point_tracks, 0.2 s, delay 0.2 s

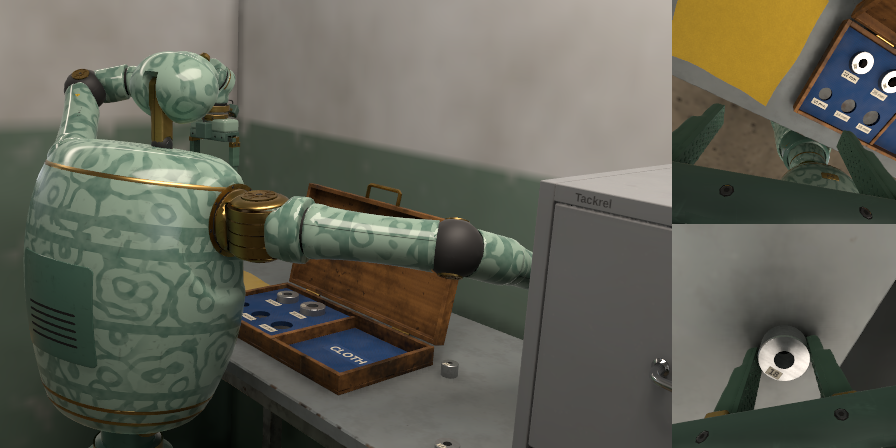R 402 312 1426, -4 97 24, 96 10 -25, 45. L -284 -126 1839, -4 97 23, 81 17 -56, 110. Base. Camera 1474, 5 -97 -23
0: (565.1, 333.6, 1.398)
1: (539.6, 393.2, 1.434)
2: (576.5, 398.7, 1.418)
10: (213.4, 117.3, 1.811)
11: (233.6, 172.8, 1.802)
12: (193.2, 165.4, 1.875)
base: (0.000, 0.000, 0.000)

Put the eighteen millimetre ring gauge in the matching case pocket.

0: (558.0, 303.9, 1.394)
1: (536.2, 364.9, 1.429)
2: (566.2, 369.0, 1.416)
